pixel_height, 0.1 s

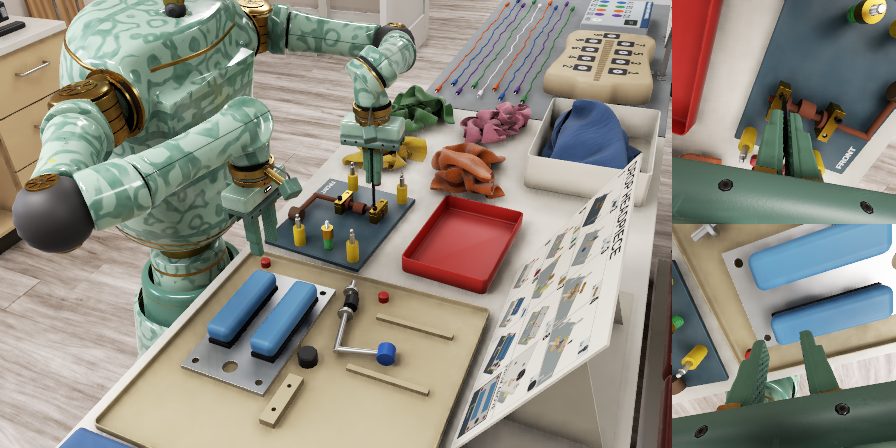R -153 606 830, 1 100 0, -49 1 -87, 30. L 36 620 1043, -1 100 1, -95 -1 33, 4. Base. Camera 737, -3 57 82, 100 6 0

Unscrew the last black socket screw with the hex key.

R263240131 L373175118500558501496 B500500500
